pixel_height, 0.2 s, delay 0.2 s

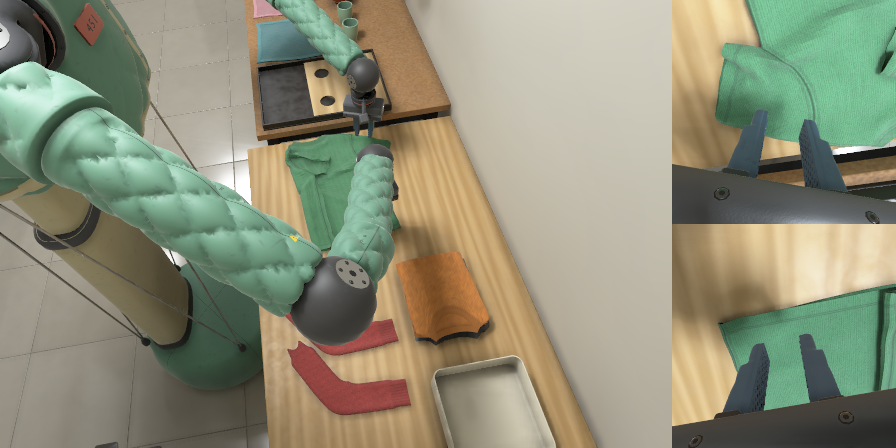R 38 995 689, 0 100 0, -95 0 -31, 29. L 21 993 996, -1 100 0, -97 0 24, 30. Base. Camera 1073, -5 83 56, 100 6 0

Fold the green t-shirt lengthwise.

R395213059500500500500 L382132058500507499500 B500500500
